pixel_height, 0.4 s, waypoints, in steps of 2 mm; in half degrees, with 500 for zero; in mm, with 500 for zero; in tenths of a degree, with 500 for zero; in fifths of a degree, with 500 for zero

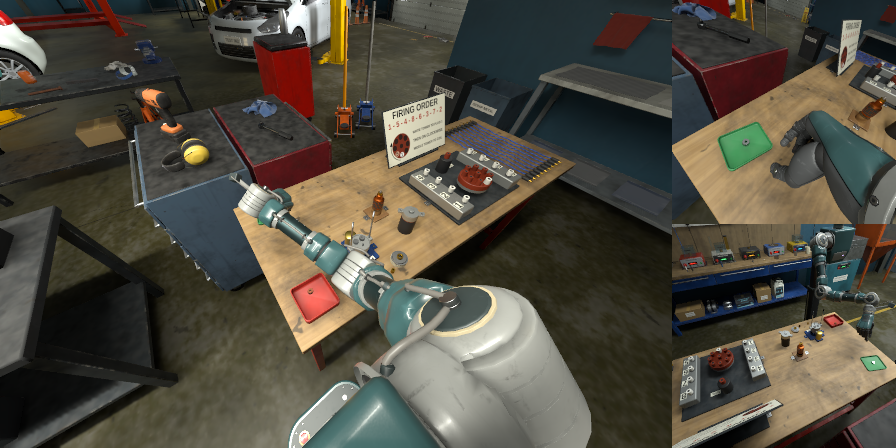R -221 582 555, -34 91 23, 58 1 81, 17, tips 15 24 125, 15 69 125, 6 43 74, -9 40 66, -22 39 60. Base. Head -38 50. Camera 1552, 0 77 64, 100 0 0

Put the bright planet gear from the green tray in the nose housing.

R264189489500485502499t500500500i500500500m500500500r500500500l500500500 B500500500 E501500
